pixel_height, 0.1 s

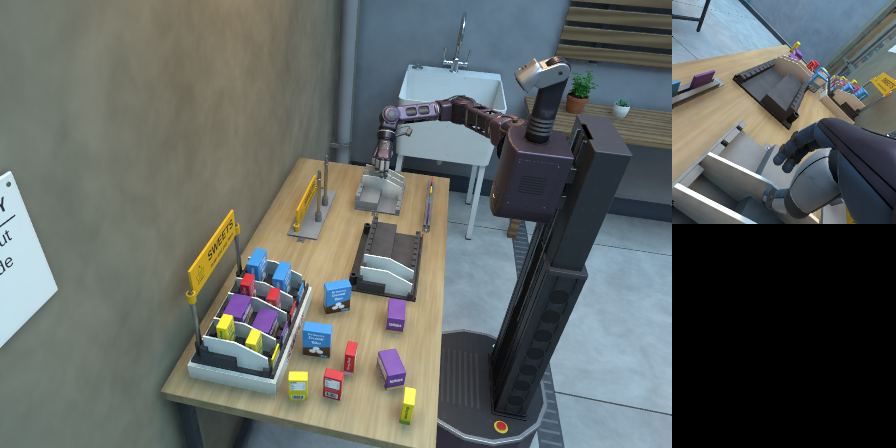R 206 861 1517, -1 100 -7, -21 -7 -97, 24, tips 13 21 104, 20 57 105, 5 58 105, -8 34 55, -17 33 50. Base. Camera 965, 2 58 81, 100 -4 0

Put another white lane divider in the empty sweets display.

R383173101500500500498t500503500i500498500m500498500r500500500l501499499
